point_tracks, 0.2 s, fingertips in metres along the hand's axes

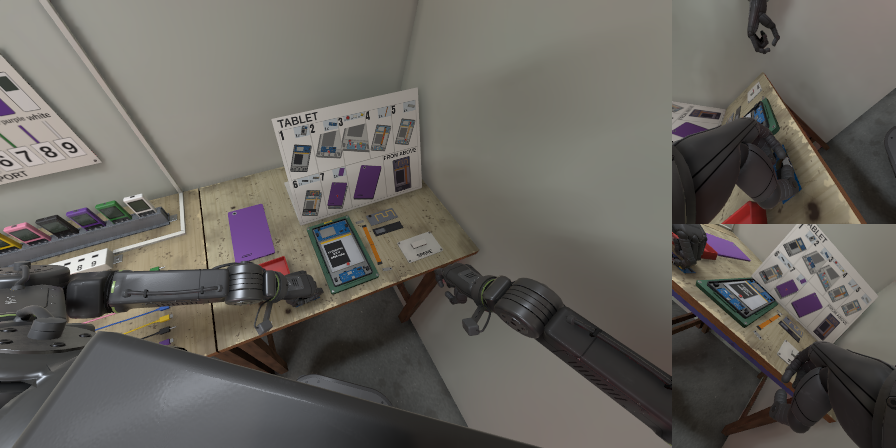R 248 153 601, -2 54 84, -36 -79 50, 3, tips 14 28 90, 15 51 92, 5 36 62, -8 34 56, -18 32 50. L -72 190 651, 4 56 83, -92 34 -18, 3, tips 15 -28 90, 15 -51 91, 5 -36 62, -8 -34 55, -18 -33 50. Base. Head 13 54. Camera 641, 0 -58 -81
0: (465.8, 268.6, 0.501)
1: (445.8, 294.0, 0.595)
2: (440.1, 284.8, 0.607)
3 thumb: (0.014, 0.028, 0.090)
4 index: (0.015, 0.051, 0.092)
5 middle: (0.005, 0.036, 0.062)
6 ring: (-0.008, 0.034, 0.056)
7 little: (-0.018, 0.032, 0.050)
10: (298.4, 281.2, 0.552)
11: (301.7, 301.2, 0.649)
12: (310.5, 297.5, 0.654)
13 thumb: (0.015, -0.028, 0.090)
14 index: (0.015, -0.051, 0.091)
15 middle: (0.005, -0.036, 0.062)
16 ring: (-0.008, -0.034, 0.055)
17 little: (-0.018, -0.033, 0.050)
base: (0.000, 0.000, 0.000)
head: (0.225, 0.950)

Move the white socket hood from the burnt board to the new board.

0: (465.8, 268.6, 0.501)
1: (445.8, 294.0, 0.596)
2: (440.1, 284.8, 0.607)
10: (298.5, 281.2, 0.553)
11: (302.3, 301.1, 0.650)
12: (309.9, 297.9, 0.654)
13 thumb: (0.015, -0.031, 0.090)
14 index: (0.015, -0.048, 0.091)
15 middle: (0.005, -0.036, 0.063)
16 ring: (-0.008, -0.034, 0.056)
17 little: (-0.017, -0.033, 0.050)
